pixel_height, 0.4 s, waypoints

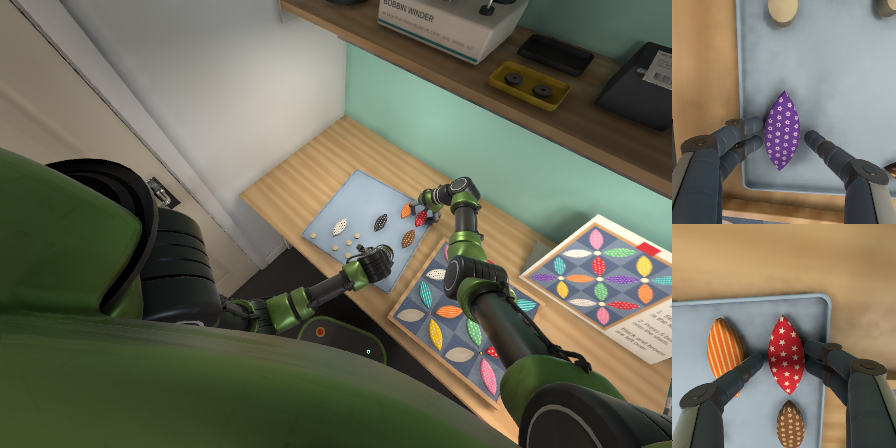R 344 861 484, 0 100 0, 84 0 -55, 45, tips 0 -31 146, 12 30 147, -12 30 146. L 142 860 264, 0 100 0, 58 0 82, 45, tips 0 31 145, 12 -31 147, -12 -30 147. Base. Camera 882, 0 89 46, 100 0 0

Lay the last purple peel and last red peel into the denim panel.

R420215021500500500489t500506500i500495500m500495500 L375268021500500500490t500495500i500505500m500505500 B500500500
